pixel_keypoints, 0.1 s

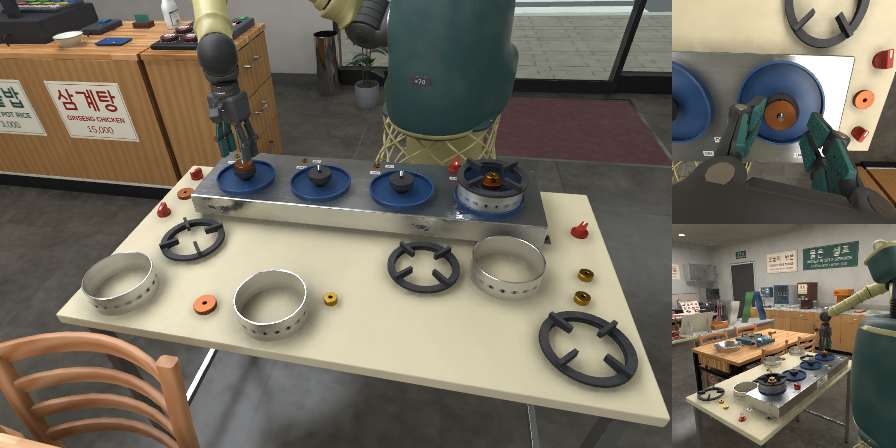R -241 -184 1068, 5 78 63, -88 -26 40, 56. Base. Camera 665, -6 -78 -62

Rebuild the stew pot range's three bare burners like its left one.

R378312500401386500378377500
